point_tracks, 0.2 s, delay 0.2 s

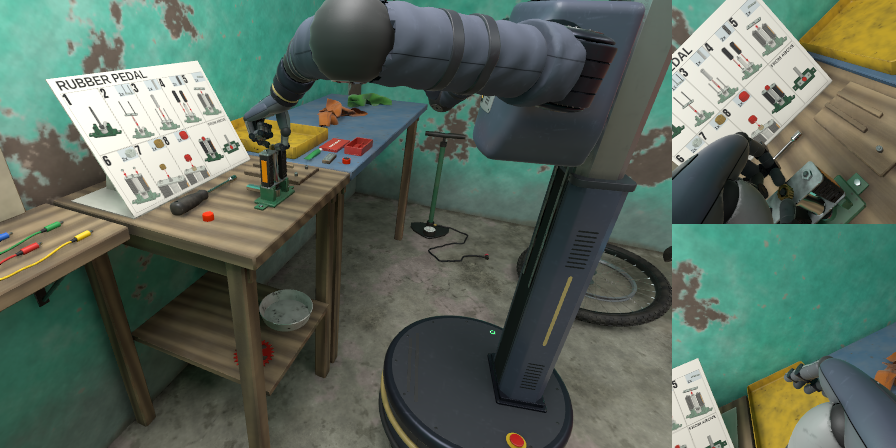R -9 -474 1086, -76 65 -5, -47 -49 73, 96, tips 15 -12 123, 21 106 124, 4 106 125, -13 107 122, -28 104 102. L -144 -163 866, -2 88 48, 84 28 -47, 7, tips 19 -31 106, 18 -61 108, 7 -45 63, -10 -42 56, -22 -41 51. Base. Camera 1190, 3 -88 -48
0: (364.0, 27.1, 1.092)
1: (341.9, 57.6, 1.044)
2: (322.5, 50.4, 1.128)
3: (0.015, -0.012, 0.123)
4: (0.021, 0.106, 0.124)
5: (0.004, 0.106, 0.125)
6: (-0.013, 0.107, 0.122)
7: (-0.028, 0.104, 0.102)
10: (267.3, 94.4, 0.809)
11: (275.1, 151.2, 0.860)
12: (265.9, 148.9, 0.873)
13: (0.019, -0.031, 0.106)
14: (0.018, -0.061, 0.108)
15: (0.007, -0.045, 0.063)
16: (-0.010, -0.042, 0.056)
17: (-0.022, -0.041, 0.051)
base: (0.000, 0.000, 0.000)

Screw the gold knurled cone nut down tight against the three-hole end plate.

0: (363.9, 27.2, 1.093)
1: (341.8, 57.7, 1.044)
2: (322.4, 50.4, 1.129)
10: (268.0, 94.7, 0.809)
11: (276.8, 150.1, 0.868)
12: (265.2, 150.5, 0.864)
13: (0.018, -0.032, 0.106)
14: (0.018, -0.061, 0.107)
15: (0.007, -0.044, 0.069)
16: (-0.010, -0.040, 0.060)
17: (-0.022, -0.040, 0.055)
